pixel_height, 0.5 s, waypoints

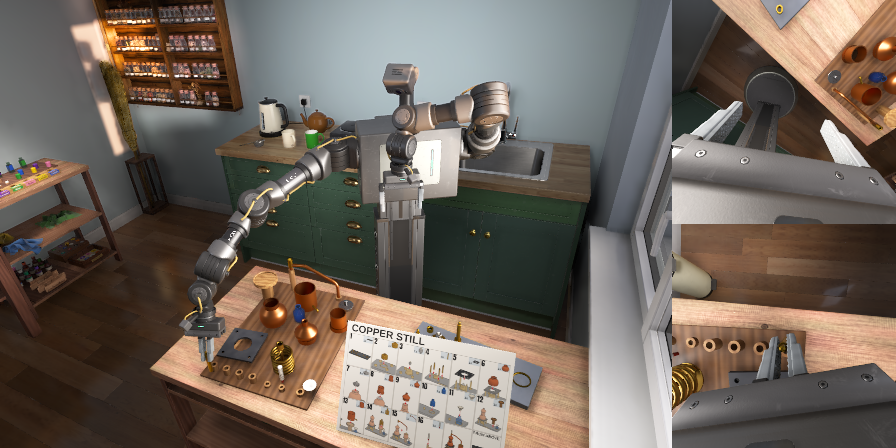R -465 998 947, -5 93 -37, -99 0 13, 10. L 164 693 1269, 0 100 0, -100 0 -4, 110. Base. Camera 1079, -4 51 86, 100 7 0

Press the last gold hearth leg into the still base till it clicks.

R226338141500500500490 L400205386500500500500 B500500500
